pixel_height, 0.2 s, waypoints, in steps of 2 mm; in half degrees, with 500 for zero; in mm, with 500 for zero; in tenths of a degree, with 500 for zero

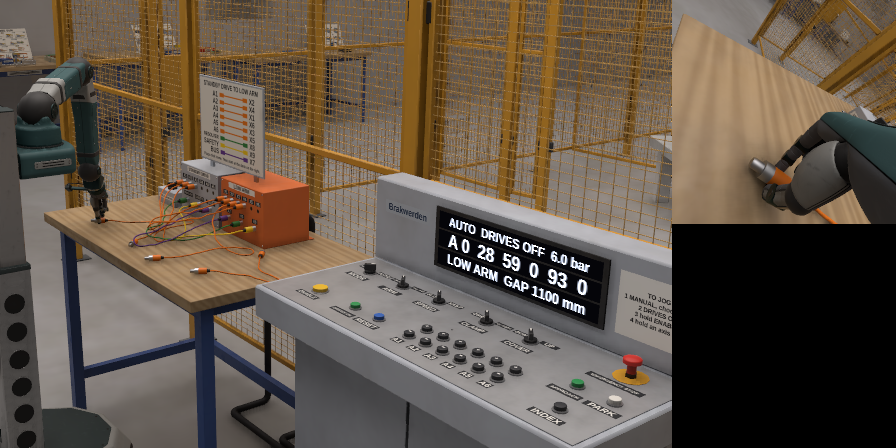R -856 958 3293, 4 100 -1, 7 0 100, 8, tips 15 30 125, 15 63 126, 7 43 74. Base. Camera 1824, 0 28 96, 100 -2 0

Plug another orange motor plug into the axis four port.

R100218433501506504497t501502500i500498500m500500500 B500500500
